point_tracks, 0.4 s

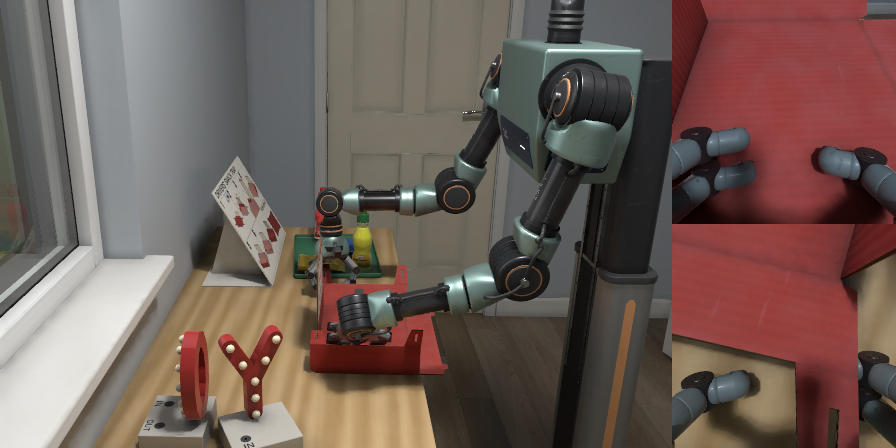R -6 173 1720, 4 98 18, -97 8 -24, 45, tips 0 -31 129, 12 31 131, -12 30 130. L 54 259 1477, 6 36 93, 99 7 -9, 42, tips 0 31 130, 12 -30 130, -12 -25 127. Base. Camera 1485, 1 -95 -32
0: (330.8, 244.3, 1.698)
1: (344.4, 287.5, 1.727)
2: (320.7, 290.1, 1.712)
3: (0.000, -0.031, 0.129)
4: (0.012, 0.031, 0.131)
5: (-0.012, 0.030, 0.130)
10: (357.0, 326.7, 1.365)
11: (372.5, 338.8, 1.474)
12: (345.1, 336.6, 1.480)
13: (0.000, 0.031, 0.130)
14: (0.012, -0.030, 0.130)
15: (-0.012, -0.025, 0.127)
base: (0.000, 0.000, 0.000)

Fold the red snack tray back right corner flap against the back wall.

0: (327.5, 238.6, 1.702)
1: (344.4, 283.3, 1.695)
2: (321.0, 285.8, 1.680)
4: (0.012, 0.028, 0.130)
10: (357.8, 332.2, 1.366)
11: (376.1, 343.9, 1.474)
12: (344.8, 342.0, 1.482)
13: (0.000, 0.032, 0.129)
14: (0.012, -0.029, 0.131)
15: (-0.012, -0.044, 0.138)
